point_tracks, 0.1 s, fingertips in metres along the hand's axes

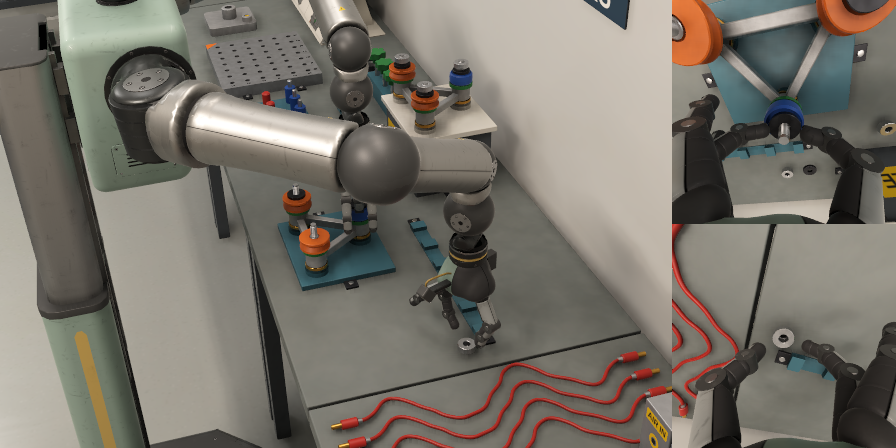R 214 172 1553, 6 82 56, -61 -41 67, 41, tips 0 -31 145, 23 103 129, 0 29 146, -23 102 129. L 44 -39 1797, 7 84 54, -1 -54 84, 31, tips 0 26 129, 23 -79 145, 0 -23 131, -23 -78 144. Base. Camera 1067, -6 -83 -56
0: (466.9, 269.7, 1.485)
1: (479.4, 337.4, 1.532)
2: (452.8, 319.2, 1.574)
3 thumb: (0.000, -0.031, 0.145)
4 index: (0.023, 0.103, 0.129)
5 middle: (0.000, 0.029, 0.146)
6 ring: (-0.023, 0.102, 0.129)
10: (354.2, 146.5, 1.732)
11: (357.7, 195.4, 1.819)
12: (358.5, 209.5, 1.776)
13 thumb: (0.000, 0.026, 0.129)
14 index: (0.023, -0.079, 0.145)
15 middle: (0.000, -0.023, 0.131)
16 ring: (-0.023, -0.078, 0.144)
base: (0.000, 0.000, 0.000)

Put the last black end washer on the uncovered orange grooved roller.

0: (466.9, 269.7, 1.486)
1: (479.6, 337.6, 1.532)
2: (452.7, 319.1, 1.574)
6 ring: (-0.023, 0.103, 0.129)
10: (354.5, 146.1, 1.732)
11: (357.8, 193.9, 1.822)
12: (358.8, 210.4, 1.772)
13 thumb: (0.000, 0.032, 0.129)
14 index: (0.023, -0.086, 0.141)
15 middle: (0.000, -0.028, 0.131)
16 ring: (-0.023, -0.086, 0.140)
